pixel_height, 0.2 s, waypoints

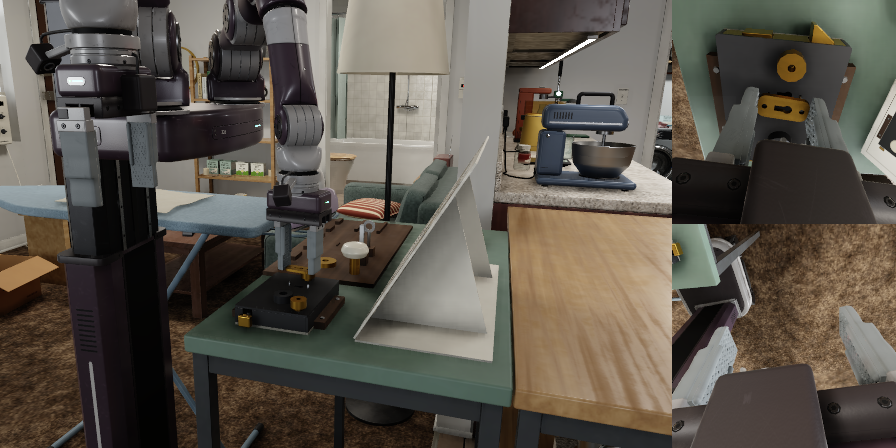R -233 104 565, 1 100 1, -20 1 -98, 94. L -57 282 835, 0 100 0, 92 0 -39, 45. Base. Camera 352, 0 25 97, 100 -1 0

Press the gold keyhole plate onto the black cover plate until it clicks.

R117184248 L299269060499489500490 B500500500
